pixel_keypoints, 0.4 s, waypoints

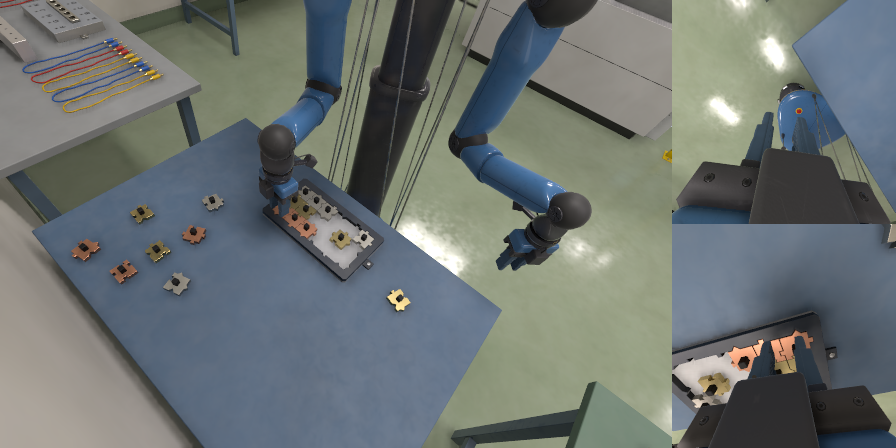R -149 -45 896, -11 57 82, -67 -65 36, 28. L 436 100 859, -12 57 81, -99 -4 -12, 28. Base. Camera 791, 12 -57 -81

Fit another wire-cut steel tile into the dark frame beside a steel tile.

R375403508387460506379443508 L698520500 B500500500
